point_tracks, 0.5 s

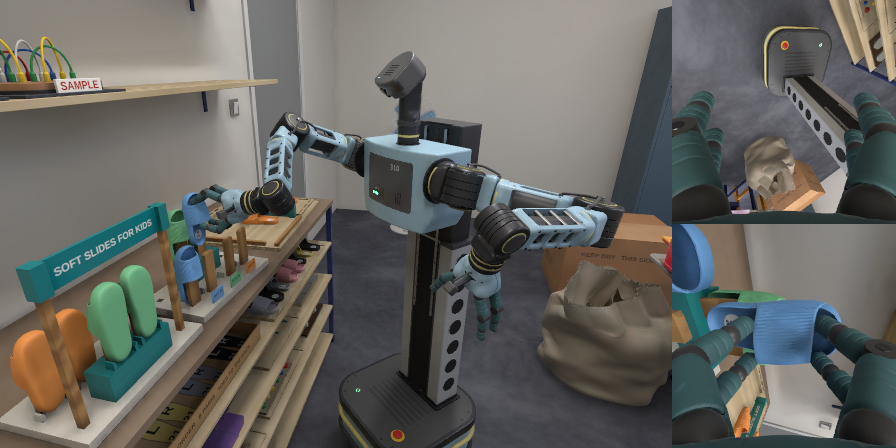R -340 -32 1024, -91 14 39, -26 -93 -28, 49, tips 18 -32 131, 19 33 131, -19 33 131, -19 -33 131. L 261 167 811, -6 72 70, -54 -61 58, 112, tips 19 66 131, 19 -66 131, -19 -66 131, -19 66 131. Base. Camera 594, -2 -93 -37
0: (241.5, 203.4, 0.978)
1: (208.0, 223.1, 1.034)
2: (198.7, 198.1, 1.015)
3: (0.018, -0.032, 0.131)
4: (0.019, 0.033, 0.131)
5: (-0.019, 0.033, 0.131)
6: (-0.019, -0.033, 0.131)
10: (480.9, 267.0, 0.727)
11: (440.0, 282.1, 0.849)
12: (487.0, 329.0, 0.773)
13: (0.019, 0.066, 0.131)
14: (0.019, -0.066, 0.131)
15: (-0.019, -0.066, 0.131)
16: (-0.019, 0.066, 0.131)
base: (0.000, 0.000, 0.000)

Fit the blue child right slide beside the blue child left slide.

0: (246.6, 232.8, 1.002)
1: (213.4, 249.3, 1.058)
2: (205.1, 226.7, 1.040)
3: (0.018, -0.031, 0.131)
4: (0.019, 0.031, 0.131)
5: (-0.019, 0.030, 0.131)
6: (-0.019, -0.031, 0.131)
10: (480.8, 266.9, 0.727)
11: (439.9, 282.0, 0.849)
12: (486.9, 328.9, 0.773)
